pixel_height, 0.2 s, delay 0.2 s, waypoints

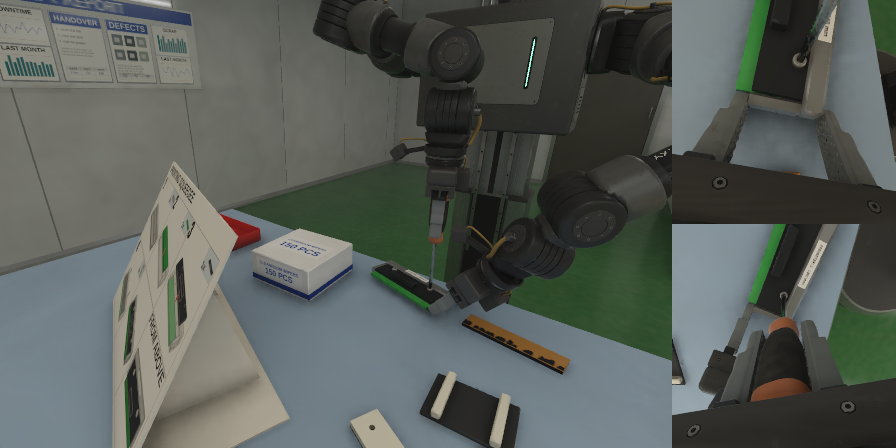R 188 237 592, 0 100 0, 32 0 95, 29. L 214 374 551, -35 79 50, 82 1 57, 58. Base. Camera 392, 0 36 93, 100 0 0

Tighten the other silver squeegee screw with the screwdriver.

R435228151500614500471 L447302018500500499490 B500500500
